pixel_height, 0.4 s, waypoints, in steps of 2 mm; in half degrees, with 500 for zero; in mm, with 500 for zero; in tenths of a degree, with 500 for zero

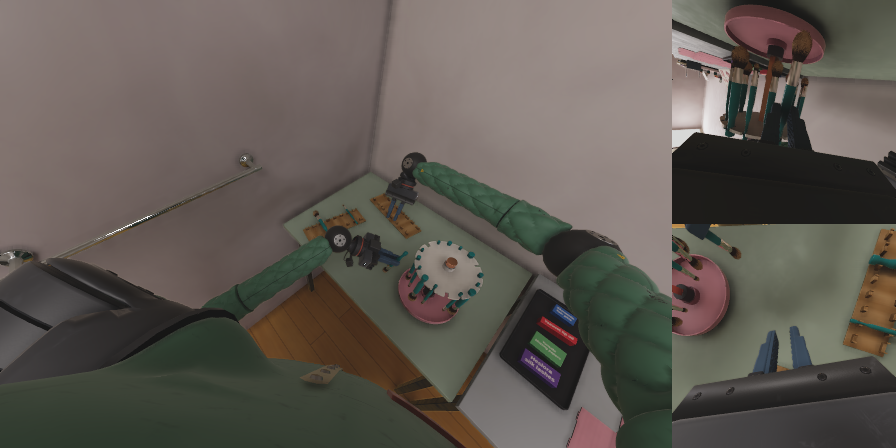R 222 665 593, -29 84 -45, -84 0 54, 18. L 198 657 388, 93 33 -18, 20 0 98, 12. Base. Camera 1565, 0 77 64, 100 0 0

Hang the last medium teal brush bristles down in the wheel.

R372210440522458492500 L396277459500460479497 B500500500
